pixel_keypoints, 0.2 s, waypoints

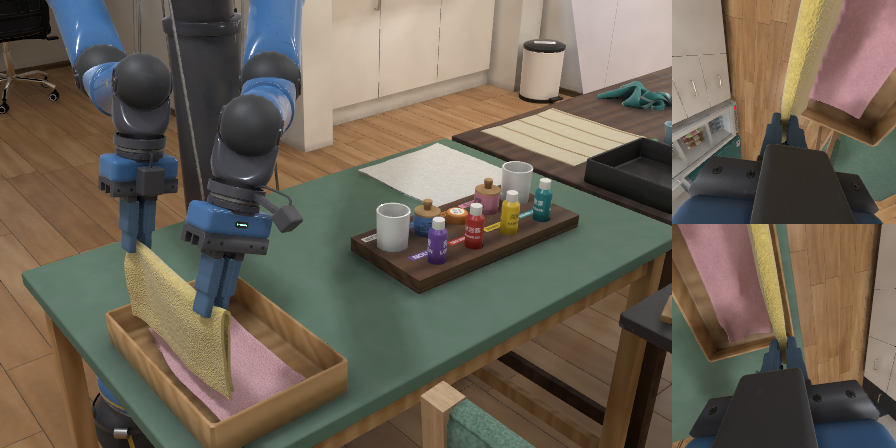R -280 24 1085, -11 96 27, -77 9 -63, 12. L -152 99 942, -23 97 11, 72 10 68, 11. Base. Camera 1458, -1 -89 -46

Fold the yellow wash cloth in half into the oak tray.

R306419508311540506293543509 L397499509385639507367638510
